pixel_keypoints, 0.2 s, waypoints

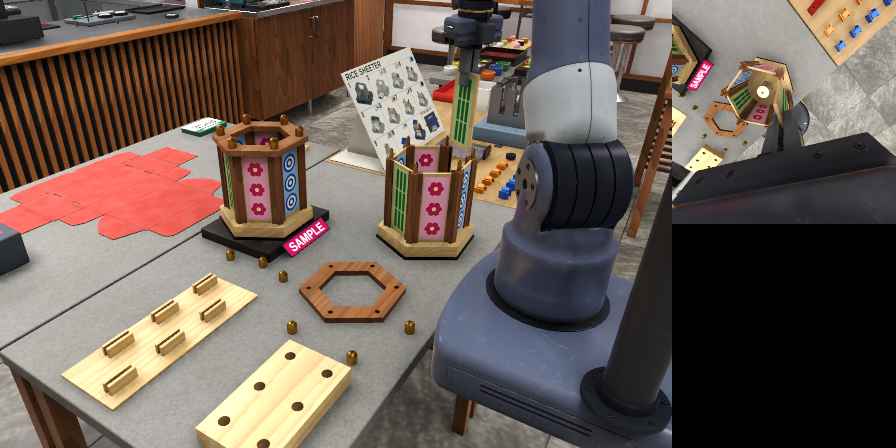R 264 -291 1076, 0 86 50, 88 -24 41, 4. Base. Camera 628, -1 -87 -49

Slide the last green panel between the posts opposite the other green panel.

R635198505625292506631290504 B500500500
